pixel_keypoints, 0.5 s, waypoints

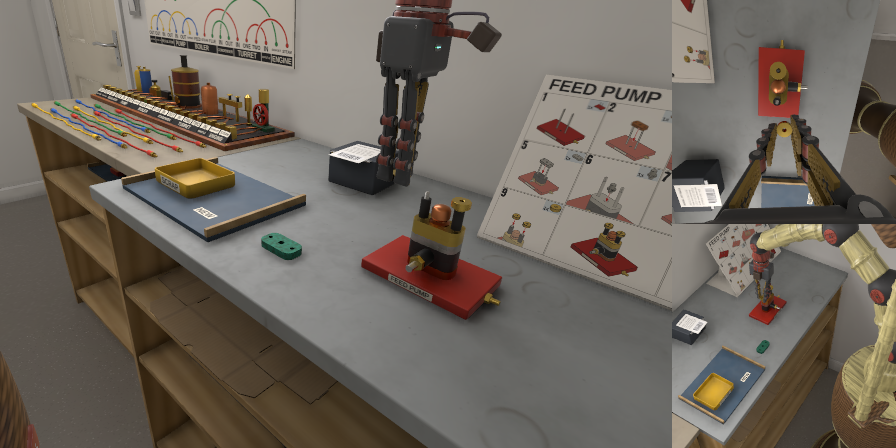R 88 -80 563, -6 89 45, -58 33 -74, 22. Camera 1194, 6 -89 -45

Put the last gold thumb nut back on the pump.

R609261469589402460597408484
